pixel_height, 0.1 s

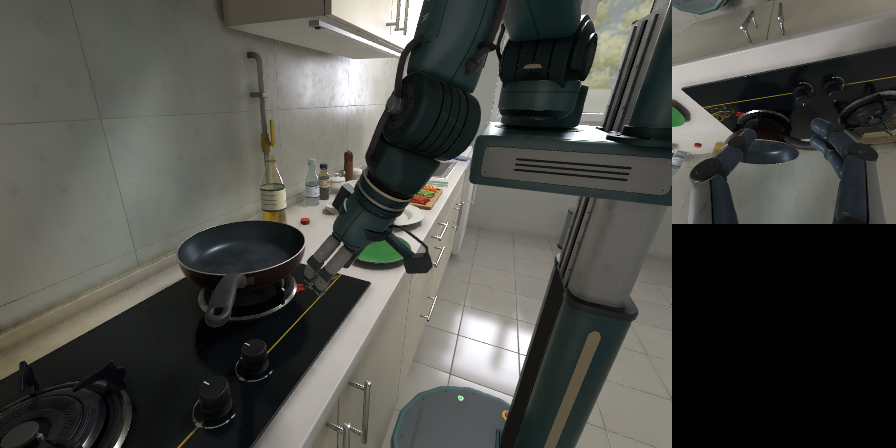R -3 217 367, -39 88 28, -58 0 -81, 55, tips 0 -36 123, 10 33 123, -10 33 123. Camera 417, 0 38 93, 100 -1 0

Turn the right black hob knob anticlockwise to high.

R313301151505503512504t500498500i500503500m500503500
